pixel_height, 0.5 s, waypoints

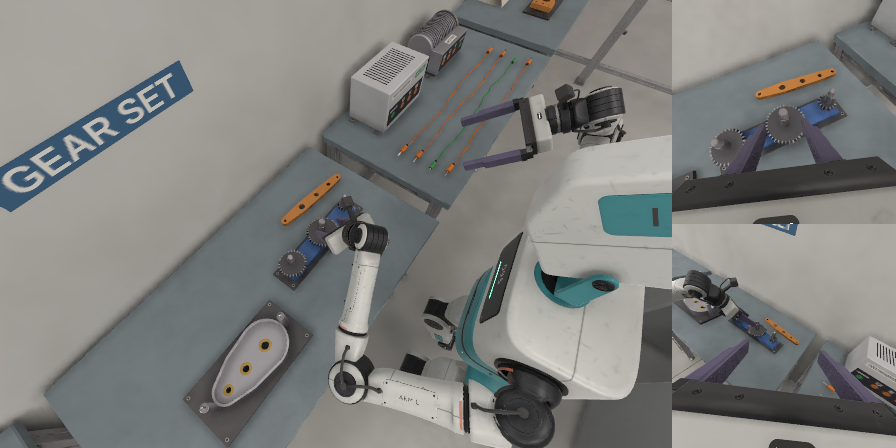R 324 559 552, -83 54 16, 13 -8 99, 128. L -25 793 438, -38 77 52, 81 0 58, 65. Base. Camera 922, -1 87 50, 100 1 0

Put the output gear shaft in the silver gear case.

R467142363 L321225074500500500500 B500500500
